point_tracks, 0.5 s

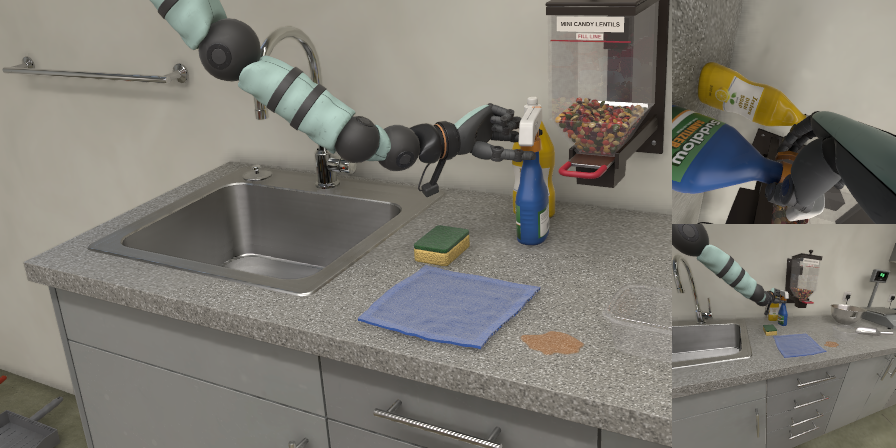R 331 -133 1504, 95 21 -23, 31 -55 78, 43, tips 16 18 124, 23 72 125, 5 81 125, -12 41 57, -27 39 52. Base. Camera 1551, -10 -92 -38
0: (460.1, 132.1, 1.532)
1: (526.7, 154.1, 1.479)
2: (531.8, 136.1, 1.529)
3: (0.016, 0.018, 0.124)
4: (0.023, 0.072, 0.125)
5: (0.005, 0.081, 0.125)
6: (-0.012, 0.041, 0.057)
7: (-0.027, 0.039, 0.052)
base: (0.000, 0.000, 0.000)

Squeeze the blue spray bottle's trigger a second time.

0: (460.8, 131.1, 1.534)
1: (527.4, 152.3, 1.483)
2: (532.3, 135.2, 1.529)
3: (0.017, 0.015, 0.125)
4: (0.023, 0.074, 0.125)
5: (0.005, 0.083, 0.125)
6: (-0.012, 0.040, 0.058)
7: (-0.027, 0.039, 0.053)
